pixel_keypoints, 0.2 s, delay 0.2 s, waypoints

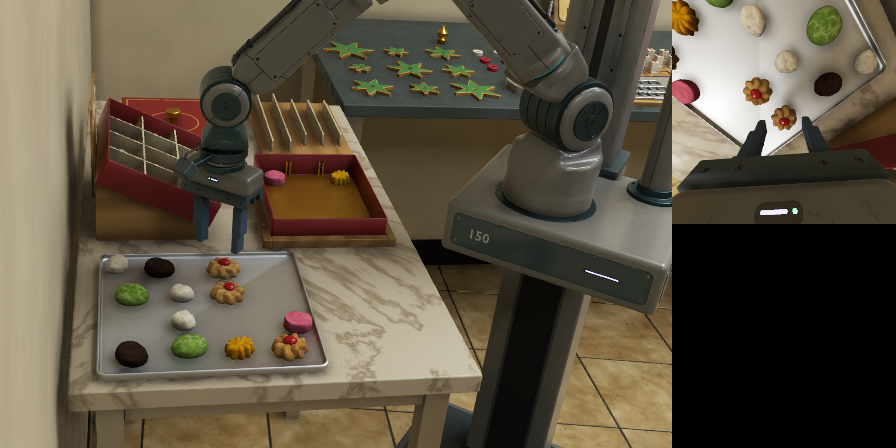R -172 21 1411, -10 87 48, -90 -28 34, 50. Base. Camera 755, 10 -88 -47

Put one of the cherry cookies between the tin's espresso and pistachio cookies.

R390435517408552516366530517 B500500500
